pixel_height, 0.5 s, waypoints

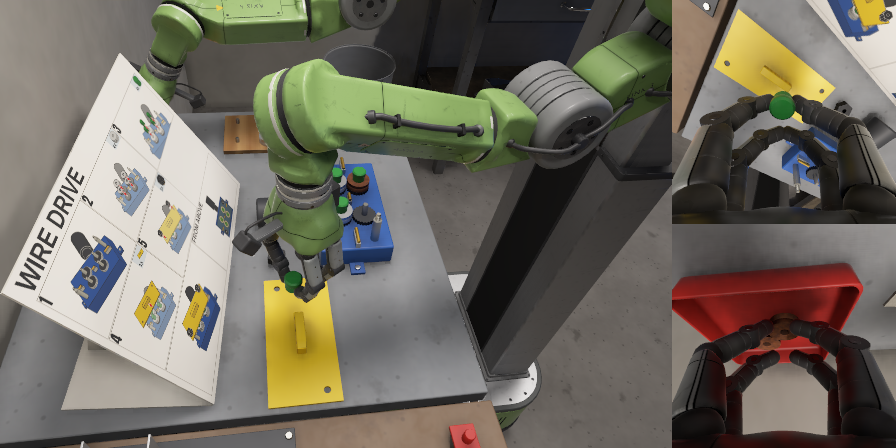R -357 593 769, -50 87 -4, 8 0 -100, 15, tips 18 -18 145, 18 13 143, -18 13 143, -18 -13 143. L -14 510 374, 0 100 -1, -66 1 75, 12, tips 18 12 145, 18 -16 146, -18 -5 143, -18 5 143. Base. Camera 635, 4 74 67, 100 -6 0

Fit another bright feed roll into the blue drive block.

R183103084502498482519t500493503i500512503m500512504r500488504 L303273126500500500488t500471482i500544470m500535474r500465474 B500500500
